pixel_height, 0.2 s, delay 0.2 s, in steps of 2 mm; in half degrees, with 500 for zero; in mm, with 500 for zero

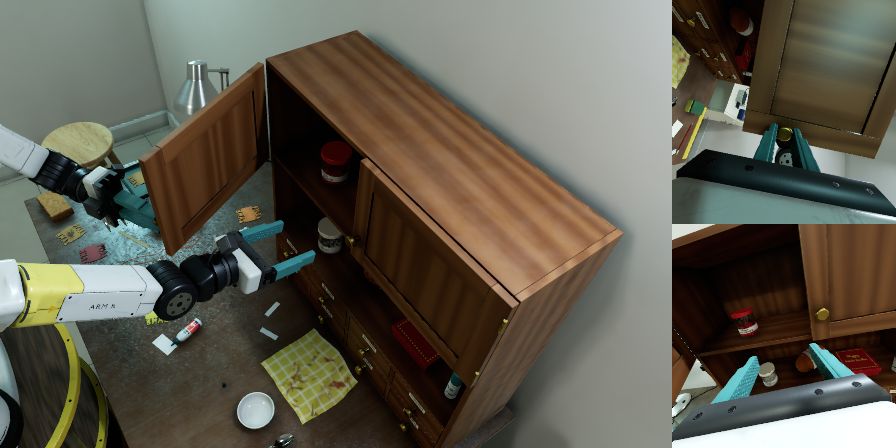R -46 797 655, 72 27 63, 66 0 -75, 85. L -301 767 675, 88 -1 -47, -1 -100 1, 24. Camera 1989, 4 75 66, 100 -5 0

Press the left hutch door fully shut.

R310285583498506502500 L201236611501479500477
